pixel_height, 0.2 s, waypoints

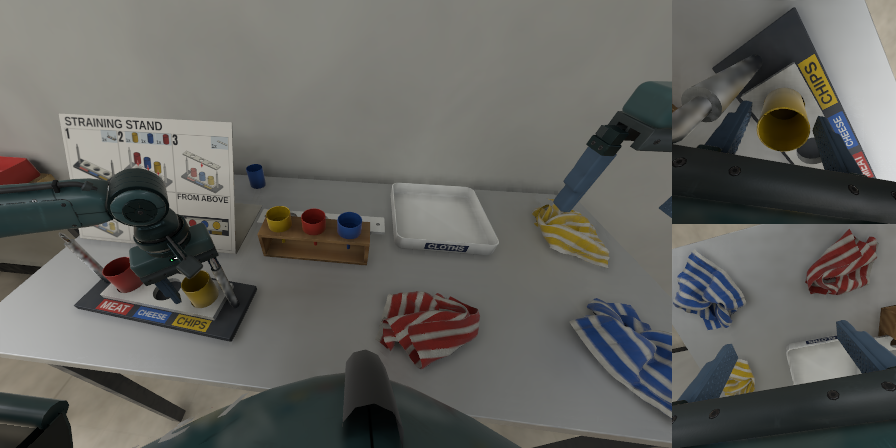R 333 182 232, 0 100 0, -100 0 10, 110. L -260 411 270, 0 100 0, -83 0 -56, 68. Base. Head 6 43. Camera 477, 0 68 73, 100 0 0

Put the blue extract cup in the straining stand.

R621202295 L195281079500500500500 B500500500
